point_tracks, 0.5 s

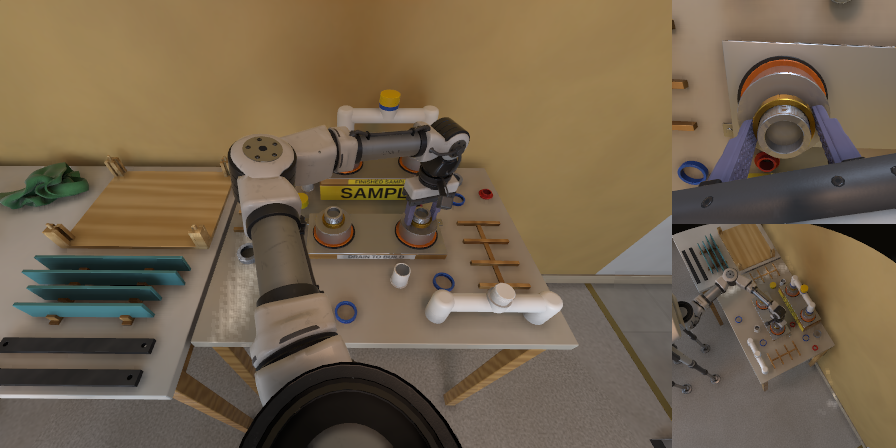R 214 -17 727, -1 66 75, -97 19 -17, 57. Base. Camera 1421, 0 -66 -75
0: (431.8, 179.4, 0.637)
1: (433.3, 213.3, 0.734)
2: (405.5, 218.9, 0.721)
base: (0.000, 0.000, 0.000)

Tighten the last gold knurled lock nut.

0: (431.8, 179.4, 0.637)
1: (430.0, 224.8, 0.708)
2: (409.6, 207.8, 0.746)
